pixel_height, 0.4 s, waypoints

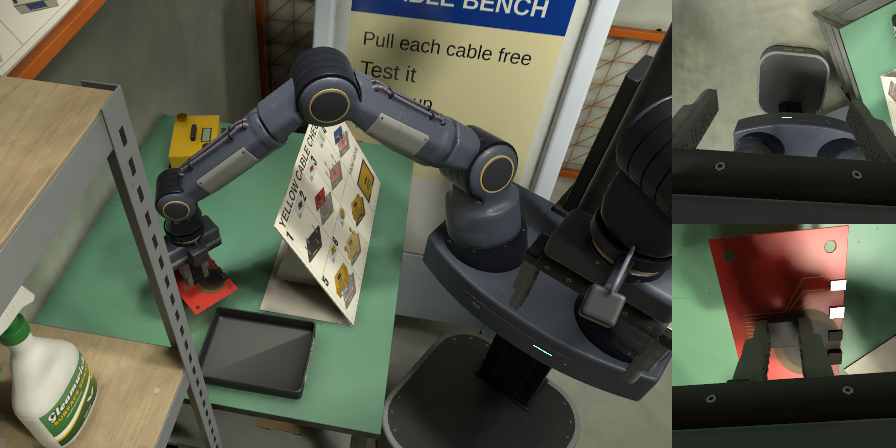R -241 911 682, 0 100 0, 76 0 65, 23. L 252 477 299, 0 100 0, -75 0 66, 110. Base. Camera 987, 3 74 67, 100 -4 0

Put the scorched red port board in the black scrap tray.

R205312077500460500477 L575330510500500500500 B500500500
